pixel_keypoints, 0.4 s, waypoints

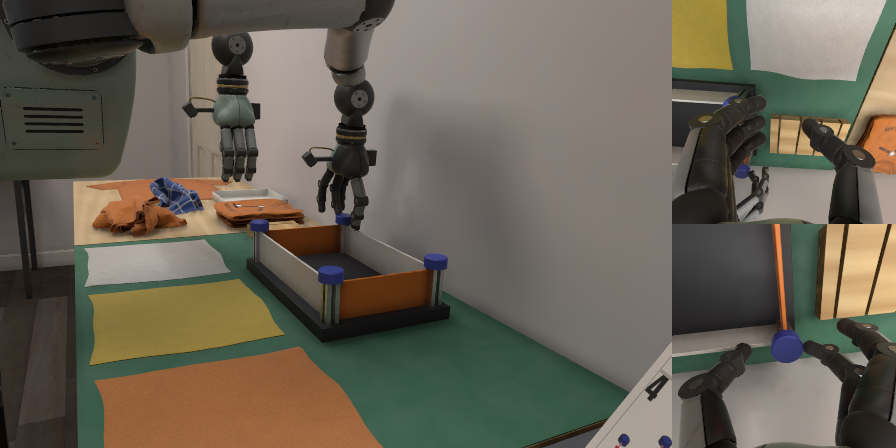R 19 -19 1065, -7 95 32, -44 -31 84, 56, tips 0 -46 145, 23 63 144, 0 28 144, -23 63 143. L -203 -105 1036, -4 97 23, -45 -23 87, 39, tips 0 29 145, 23 -27 147, 0 -28 147, -23 -27 146. Base. Camera 330, 4 -97 -23

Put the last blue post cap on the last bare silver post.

R514400498518496496500478501t500506500i500474503m500507503r500474503 L397325497393415500402422495t500500500i500500500m500500500r500500500 B500499499
